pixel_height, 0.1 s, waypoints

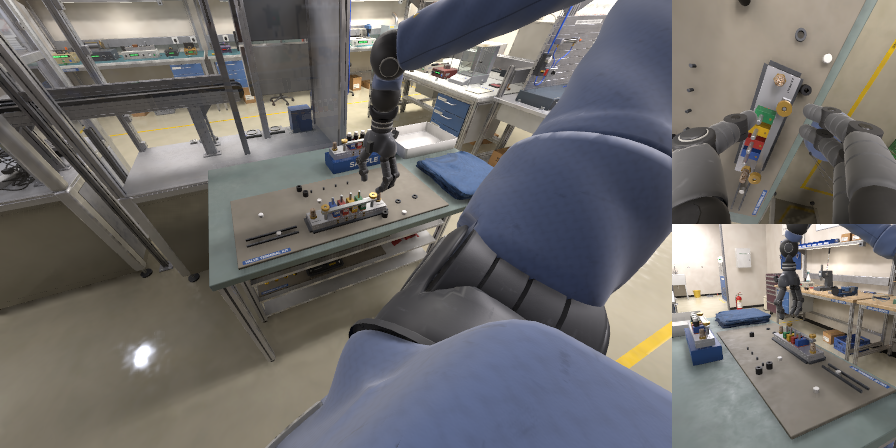R 129 439 653, 1 100 0, 64 -1 -77, 58, tips 0 -47 177, 15 34 178, -15 32 178. Base. Head -48 44. Camera 585, 0 70 72, 100 0 0

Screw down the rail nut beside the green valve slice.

R373182142500444501478t500516500i500492500m500492500 B500500500 E504500
